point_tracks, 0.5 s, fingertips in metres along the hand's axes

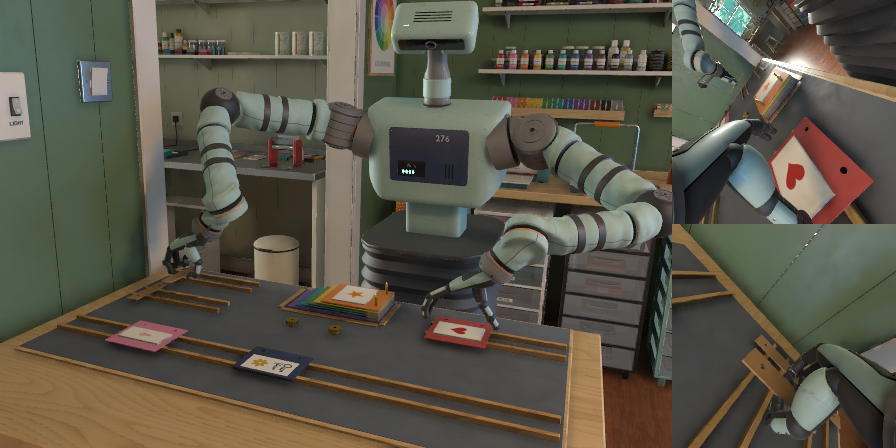R -328 116 1276, -5 97 25, -92 -15 36, 11, tips 14 23 90, 14 55 92, 5 37 55. L 234 186 1123, -7 98 18, 92 13 -36, 81, tips 13 25 94, 18 -104 95, 3 -105 96. Base. Camera 1267, 2 -97 -24
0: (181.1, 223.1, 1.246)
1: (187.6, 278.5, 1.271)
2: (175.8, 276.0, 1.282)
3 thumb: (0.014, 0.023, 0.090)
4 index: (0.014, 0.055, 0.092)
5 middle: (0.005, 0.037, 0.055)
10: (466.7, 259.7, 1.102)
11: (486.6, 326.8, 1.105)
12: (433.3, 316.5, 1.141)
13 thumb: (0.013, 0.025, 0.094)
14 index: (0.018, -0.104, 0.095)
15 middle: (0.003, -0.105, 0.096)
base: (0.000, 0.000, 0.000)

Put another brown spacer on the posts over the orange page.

0: (233.2, 218.4, 1.227)
1: (236.8, 274.3, 1.254)
2: (228.6, 272.6, 1.261)
3 thumb: (0.014, 0.025, 0.089)
4 index: (0.015, 0.050, 0.090)
10: (466.8, 259.9, 1.102)
11: (486.7, 327.1, 1.105)
12: (433.3, 316.7, 1.141)
13 thumb: (0.012, 0.025, 0.094)
15 middle: (0.004, -0.104, 0.097)
